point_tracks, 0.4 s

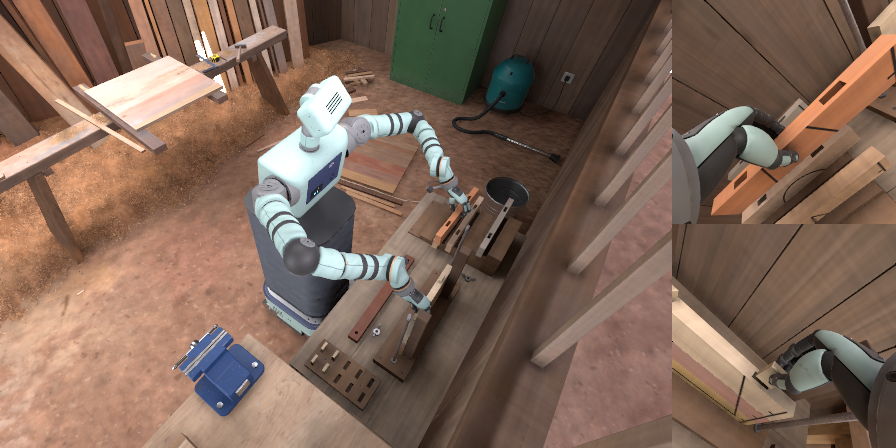R 257 274 1148, 8 66 75, 80 41 -44, 6, tips 13 31 105, 18 49 106, 3 49 106. L 469 -45 1435, 9 69 72, -80 -38 47, 18, tips 12 -30 105, 17 -60 104, 4 -60 105. Base. Camera 1286, 0 -64 -77
0: (421.5, 290.9, 1.058)
1: (414.0, 308.8, 1.154)
2: (421.5, 313.1, 1.142)
3: (0.013, 0.031, 0.105)
4: (0.018, 0.049, 0.106)
5: (0.003, 0.049, 0.106)
10: (460.3, 188.0, 1.349)
11: (451.1, 209.6, 1.444)
12: (460.3, 213.1, 1.426)
13: (0.012, -0.030, 0.105)
14: (0.017, -0.060, 0.104)
15: (0.004, -0.060, 0.105)
base: (0.000, 0.000, 0.000)

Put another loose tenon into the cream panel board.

0: (421.2, 291.0, 1.061)
1: (414.9, 309.4, 1.155)
2: (420.6, 312.7, 1.146)
3: (0.013, 0.037, 0.102)
4: (0.018, 0.045, 0.104)
5: (0.003, 0.046, 0.104)
10: (460.2, 187.8, 1.349)
11: (452.9, 210.2, 1.440)
12: (458.4, 212.3, 1.429)
13: (0.012, -0.043, 0.101)
14: (0.017, -0.053, 0.103)
15: (0.004, -0.054, 0.103)
